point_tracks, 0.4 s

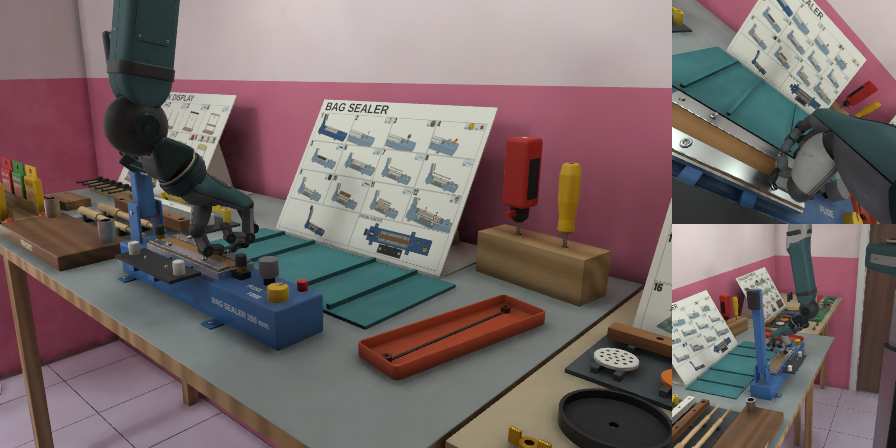R -158 48 858, 1 95 32, 82 -20 54, 1, tips 18 35 105, 19 58 107, 7 44 69. Base. Camera 1138, -1 -96 -26
0: (220.9, 176.2, 0.819)
1: (220.6, 257.2, 0.852)
2: (233.8, 253.9, 0.863)
3: (0.018, 0.035, 0.105)
4: (0.019, 0.058, 0.107)
5: (0.007, 0.044, 0.069)
base: (0.000, 0.000, 0.000)

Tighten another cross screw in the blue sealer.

0: (221.2, 176.0, 0.819)
1: (221.2, 256.8, 0.853)
2: (233.9, 253.7, 0.863)
3: (0.009, 0.037, 0.105)
4: (0.027, 0.055, 0.107)
5: (0.007, 0.044, 0.072)
